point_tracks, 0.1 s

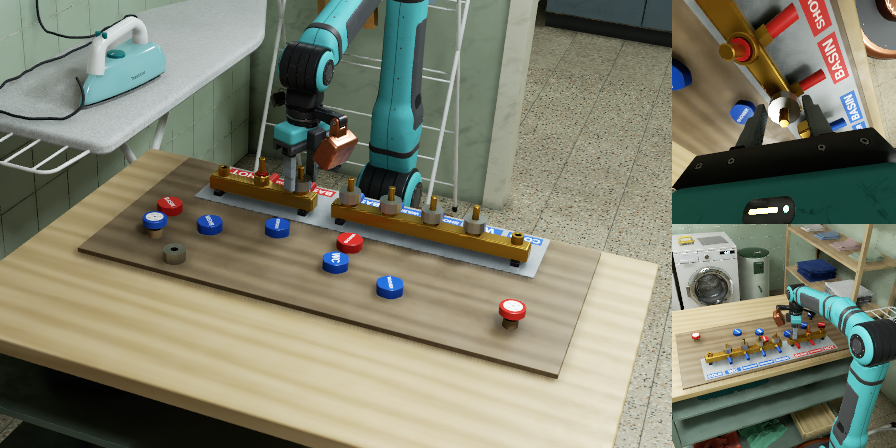R -67 -84 2056, -6 87 48, 65 -33 68, 49. Base. Camera 1004, 6 -87 -48
0: (302.4, 120.0, 1.998)
1: (286.9, 184.1, 2.032)
2: (311.7, 173.0, 2.079)
base: (0.000, 0.000, 0.000)

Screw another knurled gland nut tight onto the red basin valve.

0: (302.3, 119.8, 1.998)
1: (293.3, 181.0, 2.045)
2: (305.4, 175.7, 2.067)
